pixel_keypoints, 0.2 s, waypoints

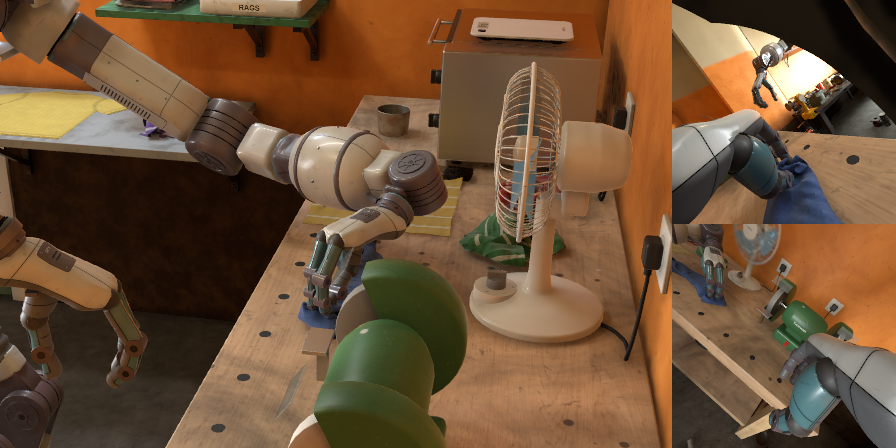R -290 162 1108, -1 91 42, 100 1 -1, 55, tips 21 20 153, 30 96 155, 6 96 155. L -17 119 1483, -32 95 3, 55 16 82, 11, tips 22 -43 153, 30 -73 154, 5 -74 154. Base. Camera 1614, 1 -91 -42

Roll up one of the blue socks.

R239570500216706500284707500t500499500i500500500m500500500 L511499495496610501482609498t500502500i500497500m500497500 B500500500
